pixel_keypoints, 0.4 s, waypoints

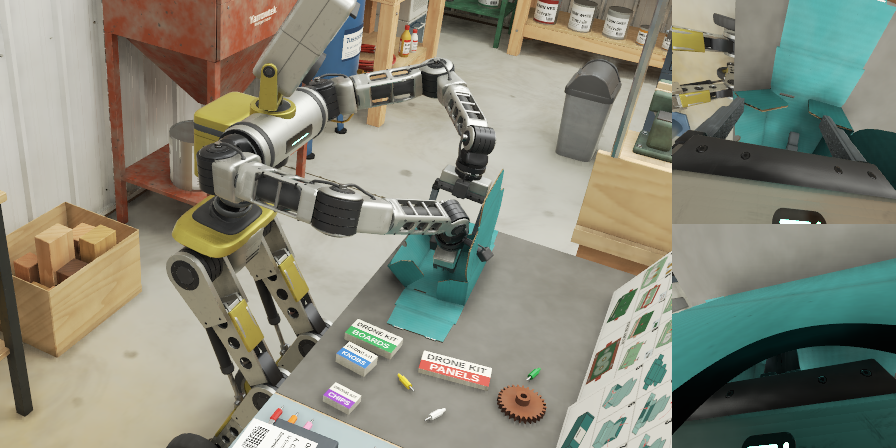R 265 95 1801, 13 52 85, -38 81 -44, 0. L 275 -9 1855, -22 86 46, 90 36 -25, 106. Base. Camera 1020, 9 -85 -53

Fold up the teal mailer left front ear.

R612528504614560505610574503 L639434499639512503603489497 B500500500
